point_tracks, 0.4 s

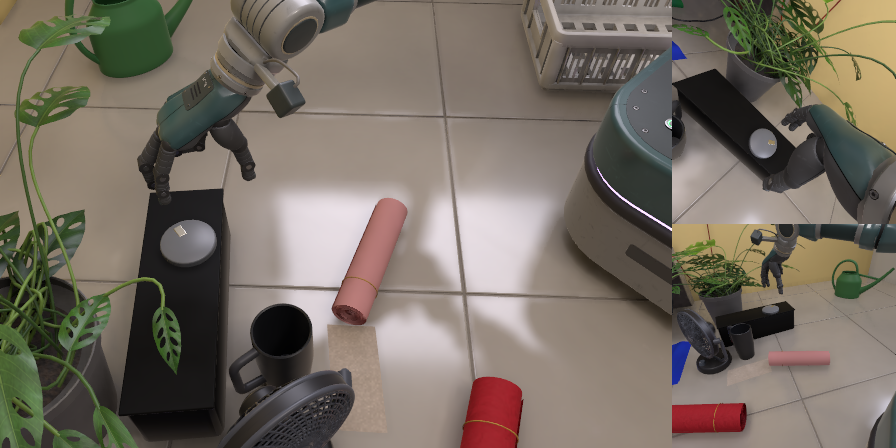R -155 -52 719, -1 63 78, -95 23 -20, 86, tips 15 -4 124, 24 98 126, 6 97 125, -10 40 66, -22 39 60. Camera 743, 0 -62 -78
0: (186.6, 99.8, 0.626)
1: (248.5, 170.1, 0.730)
2: (159.7, 189.2, 0.709)
3: (0.015, -0.004, 0.124)
4: (0.024, 0.098, 0.126)
5: (0.006, 0.097, 0.125)
6: (-0.010, 0.040, 0.066)
7: (-0.022, 0.039, 0.060)

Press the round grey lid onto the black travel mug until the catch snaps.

0: (152.8, 143.8, 0.652)
1: (216.5, 208.4, 0.754)
2: (129.3, 221.7, 0.737)
3: (0.015, -0.003, 0.125)
6: (-0.010, 0.041, 0.066)
7: (-0.021, 0.039, 0.060)
